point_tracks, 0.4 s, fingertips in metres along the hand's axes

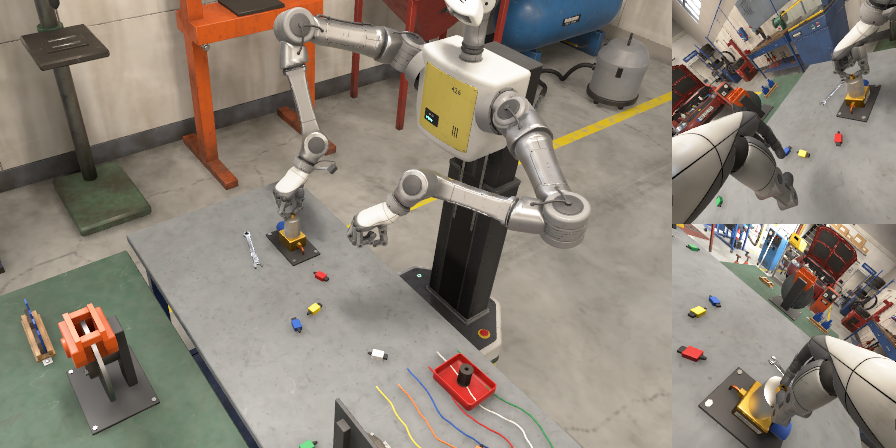R -136 -26 1892, -2 78 62, -75 40 -52, 0, tips 18 38 122, 19 61 123, 7 48 68, -11 47 60. L 82 56 1630, -3 78 63, 100 -3 8, 12, tips 16 -31 122, 18 -70 123, 7 -47 80, -11 -44 71. Base. Camera 1299, 3 -77 -63
0: (289.2, 181.9, 1.818)
1: (292.8, 213.1, 1.898)
2: (287.5, 215.7, 1.887)
3 thumb: (0.018, 0.038, 0.122)
4 index: (0.019, 0.061, 0.123)
5 middle: (0.007, 0.048, 0.068)
6 ring: (-0.011, 0.047, 0.060)
10: (369.4, 208.2, 1.554)
11: (372.6, 244.4, 1.631)
12: (360.5, 244.8, 1.629)
13 thumb: (0.016, -0.031, 0.122)
14 index: (0.018, -0.070, 0.123)
15 middle: (0.007, -0.047, 0.080)
16 ring: (-0.011, -0.044, 0.071)
base: (0.000, 0.000, 0.000)

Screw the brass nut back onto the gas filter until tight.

0: (290.0, 182.2, 1.818)
1: (294.0, 214.6, 1.894)
2: (287.4, 214.3, 1.894)
3 thumb: (0.021, 0.067, 0.108)
4 index: (0.025, 0.036, 0.106)
10: (369.1, 208.6, 1.554)
11: (372.4, 244.7, 1.631)
12: (360.1, 245.1, 1.628)
13 thumb: (0.016, -0.030, 0.122)
14 index: (0.017, -0.071, 0.124)
